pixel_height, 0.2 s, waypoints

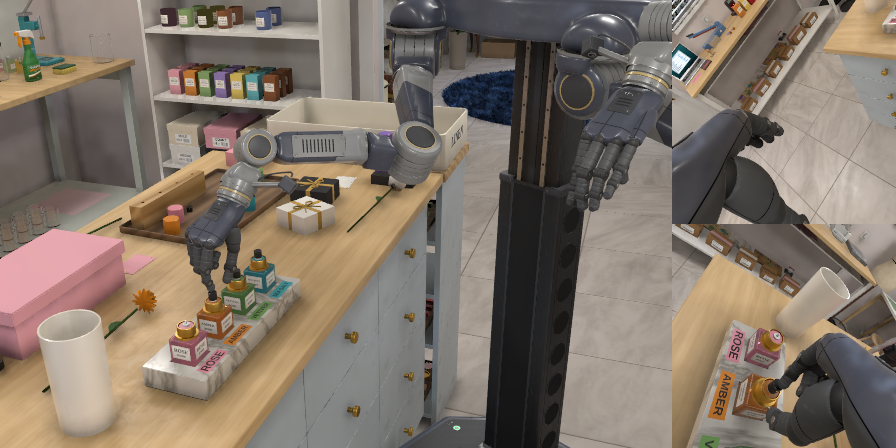R -221 607 1147, -4 100 -6, -61 -7 -79, 11, tips 14 29 124, 15 67 125, 6 44 75, -10 40 66, -21 39 59. L 353 387 973, 0 100 0, 75 0 66, 96, tips 15 12 123, 21 -106 124, 4 -106 125, -13 -107 122, -28 -104 102. Base. Camera 737, -1 40 91, 100 3 0

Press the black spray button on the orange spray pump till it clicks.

R217277134505499496499t500501500i500497500m500500500r500500500l501499499 L597187350500500500500 B500500500
